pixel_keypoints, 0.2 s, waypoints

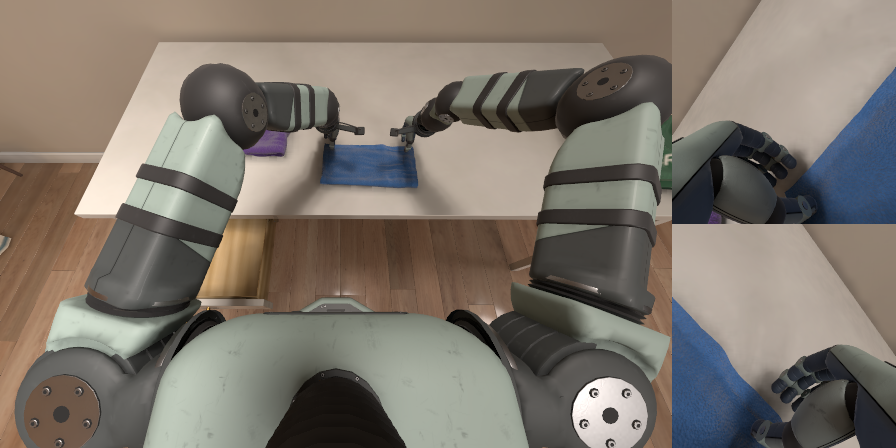R 209 -241 723, -1 46 89, 3 -89 46, 28, tips 13 19 104, 17 59 105, 3 60 105, -11 60 102. L -10 -248 726, -1 47 88, -5 88 -47, 28, tips 13 -19 105, 17 -60 105, 3 -60 105, -10 -60 102. Base. Head 0 66. Camera 1397, 0 -40 -91

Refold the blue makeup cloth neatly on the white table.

R581327503t499500500i500500500m500500500r500500500 L496323503495386500496366505t500500500i500500500m500499500r500500500 B500500500
